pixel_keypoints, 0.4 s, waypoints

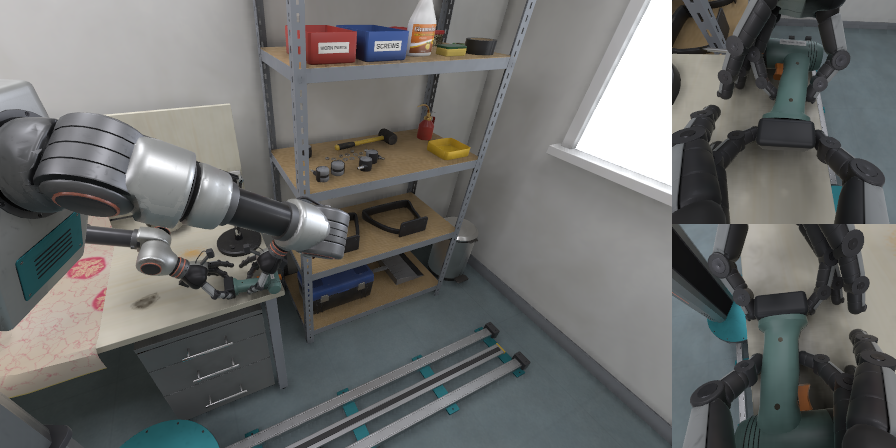R -281 194 1018, -63 72 29, -30 -57 76, 34, tips 0 -30 144, 23 79 145, 0 22 146, -23 79 145. L -349 198 998, 65 44 62, 33 57 -75, 55, tips 0 39 145, 23 -78 145, 0 -34 146, -23 -78 145. Base. Camera 798, 3 -80 -60

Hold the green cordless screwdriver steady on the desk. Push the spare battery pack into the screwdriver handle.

R435549500416597497413576504t500498500i500501500m500501500r500501500 L356571499391605496389577503t500502500i500499500m500499500r500500500 B500500500
